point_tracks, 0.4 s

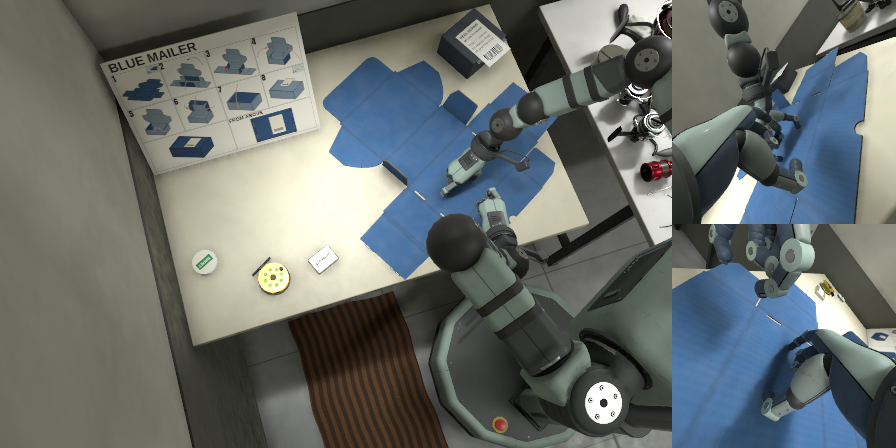R 299 -90 1363, 8 38 92, -87 47 -12, 44, tips 10 4 97, 12 86 98, 5 36 62, -8 34 56. L 342 -26 1285, -2 -4 100, 7 100 4, 31, tips 13 -10 91, 13 -69 91, 5 -37 62, -8 -33 56. Base. Camera 1291, -1 -28 -96
0: (466.8, 161.5, 1.252)
1: (471.6, 179.2, 1.366)
2: (448.7, 191.8, 1.359)
3: (0.010, 0.004, 0.097)
4: (0.012, 0.086, 0.098)
5: (0.005, 0.036, 0.062)
6: (-0.008, 0.034, 0.056)
10: (503.5, 212.5, 1.165)
11: (487.4, 222.7, 1.286)
12: (485.9, 200.3, 1.284)
13: (0.013, -0.010, 0.091)
14: (0.013, -0.069, 0.091)
15: (0.005, -0.037, 0.062)
16: (-0.008, -0.033, 0.056)
base: (0.000, 0.000, 0.000)

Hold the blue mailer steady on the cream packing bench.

0: (467.3, 158.0, 1.234)
1: (471.2, 177.5, 1.347)
2: (452.4, 187.9, 1.342)
3: (0.013, 0.010, 0.091)
4: (0.013, 0.070, 0.092)
6: (-0.008, 0.033, 0.055)
10: (503.2, 212.1, 1.166)
11: (487.1, 222.4, 1.287)
12: (485.7, 199.8, 1.285)
13: (0.013, -0.009, 0.091)
14: (0.012, -0.070, 0.091)
